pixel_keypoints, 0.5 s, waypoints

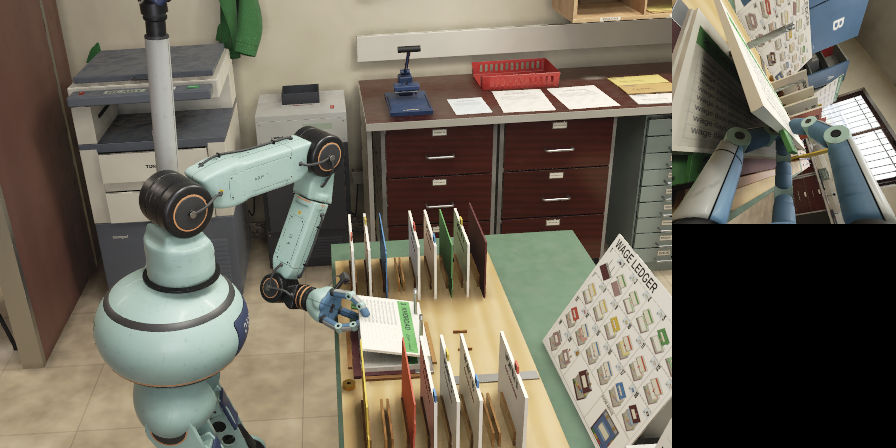R 63 215 1806, 79 24 -56, -50 -28 -82, 2, tips 0 -6 145, 12 8 146, -7 3 141. Base. Camera 1058, -5 -90 -44

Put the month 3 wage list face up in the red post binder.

R485617500530642501523638498t500497500i501501500m501499500 B500500500
